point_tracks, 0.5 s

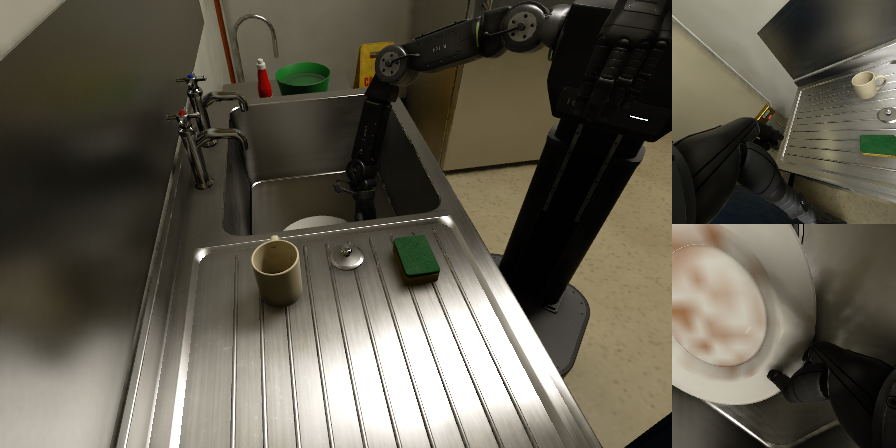R 83 47 1174, 14 86 -50, -2 50 86, 0, tips 31 47 98, 17 52 105, 4 43 103, -10 44 100, -23 49 91. L 313 -160 497, 3 72 69, 59 -57 57, 81, tips 13 10 103, 18 -89 104, 3 -90 105, -11 -90 102, -24 -88 86. Camera 882, -3 -72 -69
0: (357.3, 204.3, 1.233)
1: (364.4, 237.6, 1.165)
2: (363.9, 240.9, 1.183)
3: (0.031, 0.047, 0.098)
4: (0.017, 0.052, 0.105)
5: (0.004, 0.043, 0.103)
6: (-0.010, 0.044, 0.100)
7: (-0.023, 0.049, 0.091)
10: (641.6, -21.5, 0.414)
11: (602.1, 75.5, 0.526)
12: (583.3, 107.9, 0.468)
13: (0.013, 0.010, 0.103)
14: (0.018, -0.089, 0.104)
15: (0.003, -0.090, 0.105)
16: (-0.011, -0.090, 0.102)
17: (-0.024, -0.088, 0.086)

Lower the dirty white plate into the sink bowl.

0: (357.0, 203.5, 1.235)
1: (364.8, 236.9, 1.168)
2: (364.2, 240.5, 1.188)
3: (0.027, 0.037, 0.101)
4: (0.017, 0.060, 0.105)
5: (0.004, 0.053, 0.103)
6: (-0.010, 0.052, 0.101)
7: (-0.023, 0.057, 0.091)
10: (641.4, -21.1, 0.414)
11: (601.8, 75.8, 0.526)
12: (582.9, 108.2, 0.468)
